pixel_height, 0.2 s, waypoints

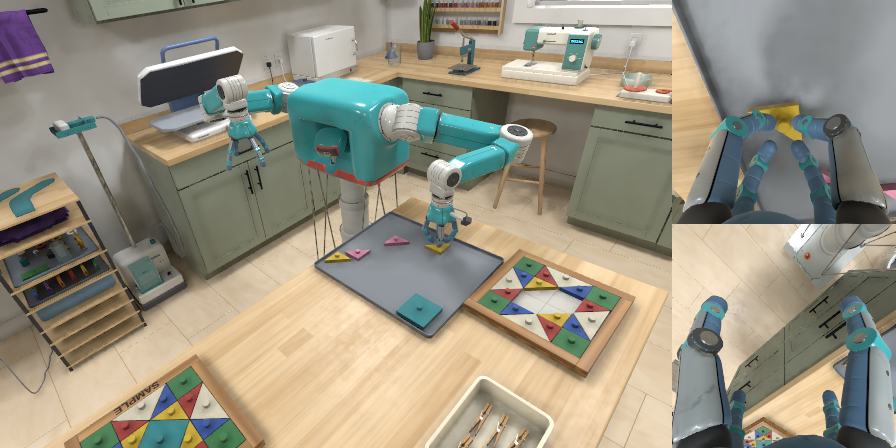R -323 490 1134, 0 100 0, 72 0 -69, 126, tips 0 -73 123, 72 0 123, 0 72 123, -72 0 123. L 241 719 941, -1 100 0, -16 -1 -99, 26, tips 0 20 123, 20 0 123, 0 -20 123, -19 0 123. Base. Camera 766, -5 56 83, 100 10 0

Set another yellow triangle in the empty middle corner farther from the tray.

R248157276 L438241034500501500492t500496501i494500500m500505500r505500500 B500500500
